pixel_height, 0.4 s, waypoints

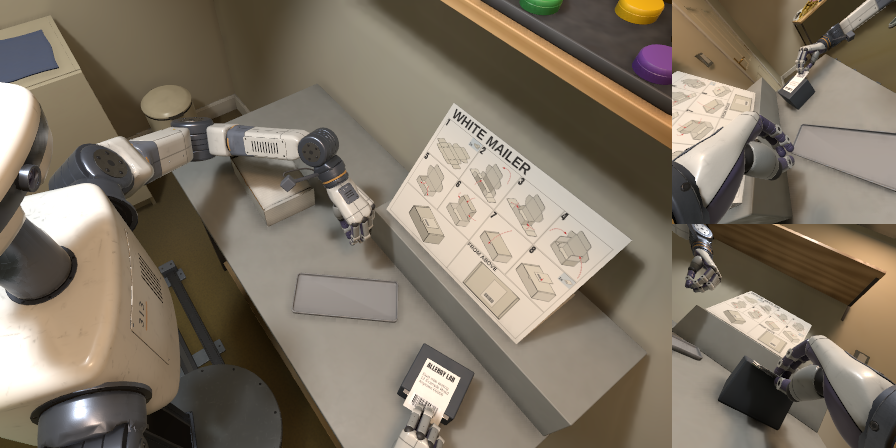R 173 918 172, 48 47 74, 25 -88 39, 0, tips 16 42 124, 24 55 125, 7 55 126, -10 40 63, -21 39 57. L 40 837 540, 11 99 -13, -63 17 76, 3, tips 15 -38 124, 23 -56 125, 6 -56 125, -10 -40 66, -22 -39 59. Base. Camera 997, 0 82 57, 100 0 0

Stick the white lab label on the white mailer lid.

R425409120500500500500t501513495i499495498m499489495r500501496l500501498 L352236161500500500501t500500499i500500500m500500500r500500501l500500501 B500500500
